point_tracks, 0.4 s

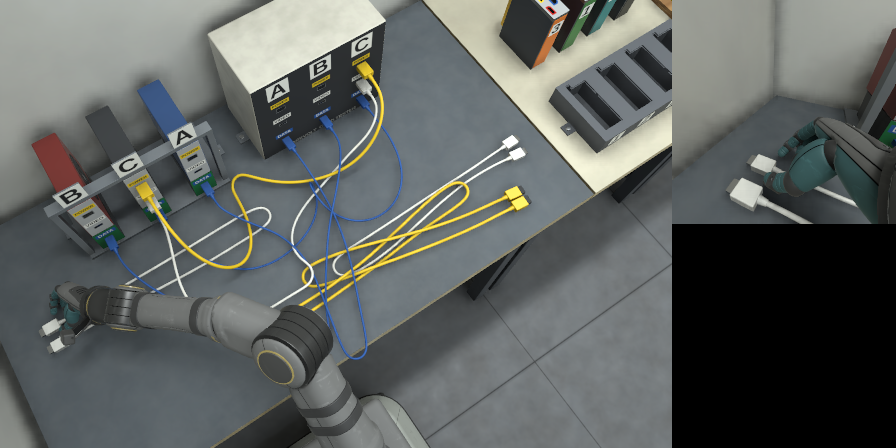R -495 170 1128, -53 62 58, -55 -77 32, 15, tips 13 20 104, 13 59 105, 5 36 62. Base. Camera 1127, 0 -38 -92
0: (78.3, 279.7, 1.059)
1: (62.3, 325.8, 1.123)
2: (54.3, 309.9, 1.134)
3: (0.013, 0.020, 0.104)
4: (0.013, 0.059, 0.105)
5: (0.005, 0.036, 0.062)
base: (0.000, 0.000, 0.000)

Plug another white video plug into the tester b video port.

0: (75.7, 284.1, 1.066)
1: (60.0, 329.6, 1.130)
2: (52.0, 313.6, 1.141)
3: (0.013, 0.021, 0.105)
4: (0.013, 0.058, 0.105)
